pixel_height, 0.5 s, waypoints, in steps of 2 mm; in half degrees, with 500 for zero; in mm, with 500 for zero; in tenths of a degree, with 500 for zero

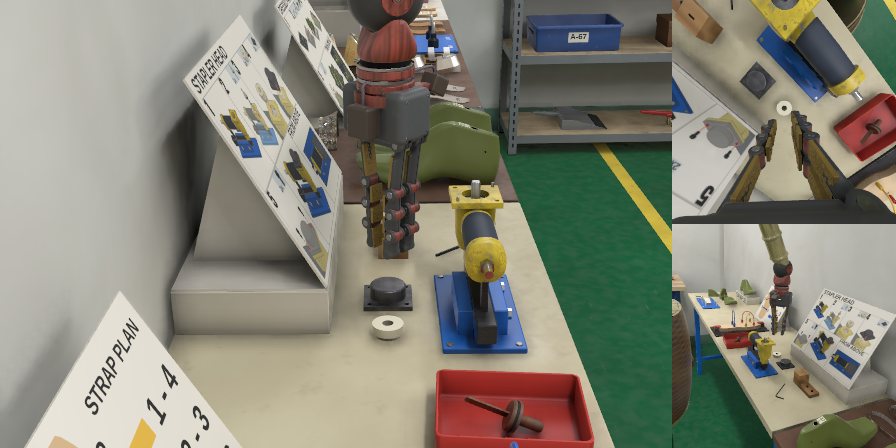R 47 419 964, 0 100 0, 70 0 -71, 24. Base. Camera 1355, -1 39 92, 100 3 0

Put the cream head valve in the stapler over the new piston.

R388285433499504501536 B500500500
